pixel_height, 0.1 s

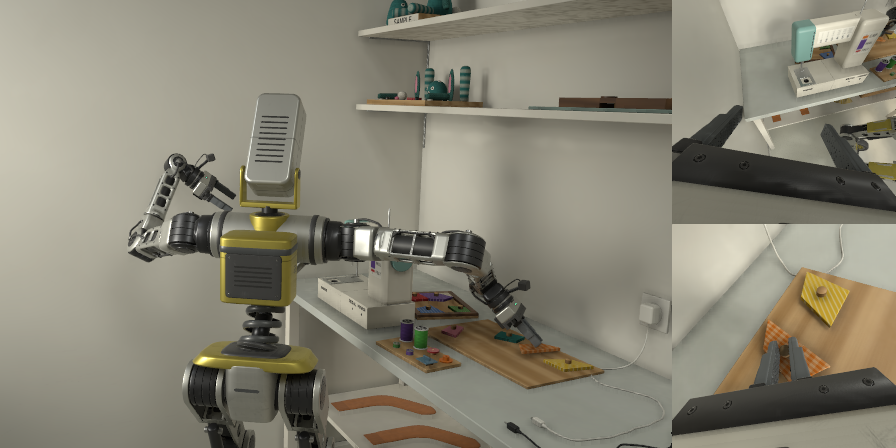R 545 606 1765, 67 69 -27, -38 0 -93, 14. L -335 328 2245, 80 57 17, 5 23 -97, 110. Base. Camera 646, 0 17 99, 100 -3 0

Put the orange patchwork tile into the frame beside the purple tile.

R536334054500500500486 L229201317 B500500500
